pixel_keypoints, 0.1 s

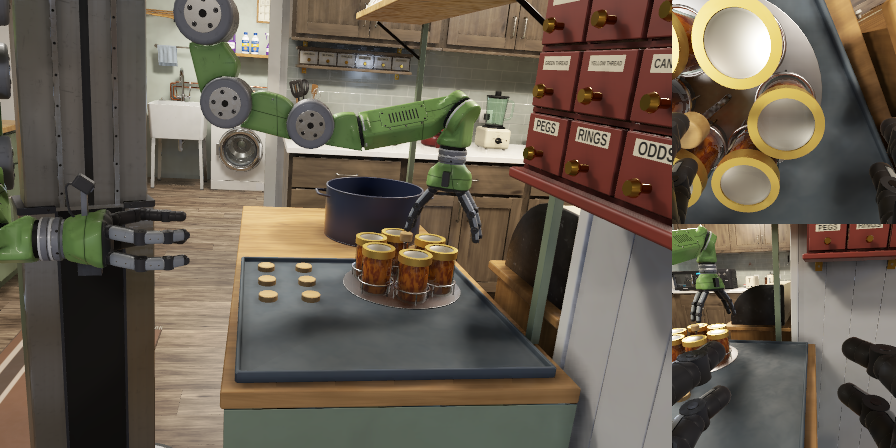R -228 19 816, 96 -1 29, 28 27 -92, 81, tips 18 -48 147, 18 48 146, -18 48 146, -18 -49 146. L 235 12 1243, -7 96 26, 93 16 -34, 126, tips 18 75 146, 18 -74 147, -18 -73 147, -18 74 147. Base. Camera 485, 7 -96 -27

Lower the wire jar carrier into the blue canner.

R253520500342503503343535497t500499500i500500500m500500500r500500500 L611425501635512505574499494t500487500i500510500m500509500r500490500 B500500500
